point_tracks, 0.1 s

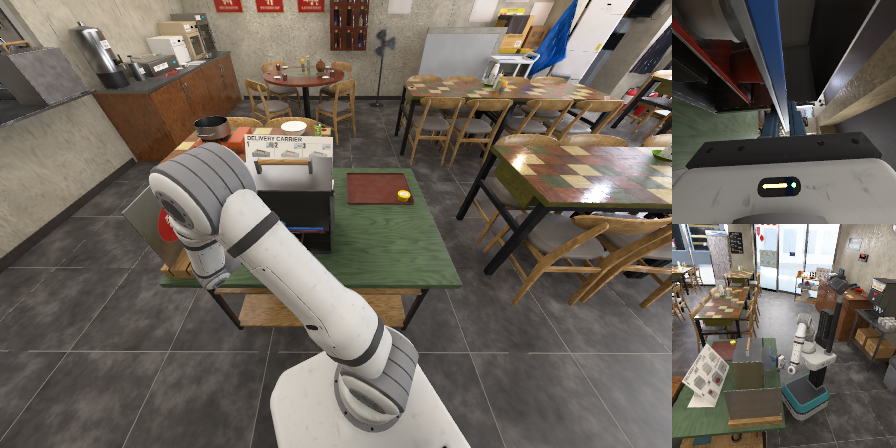R -170 11 699, 69 -52 51, 0 -70 -71, 12. Base. Head -25 45. Camera 713, 0 -71 -71
0: (246.0, 248.6, 0.637)
1: (281.2, 230.0, 0.710)
2: (279.4, 222.9, 0.687)
base: (0.000, 0.000, 0.000)
head: (-0.437, 0.784)

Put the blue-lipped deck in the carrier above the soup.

0: (250.0, 238.3, 0.667)
1: (283.0, 219.7, 0.734)
2: (281.9, 215.3, 0.719)
head: (-0.435, 0.785)
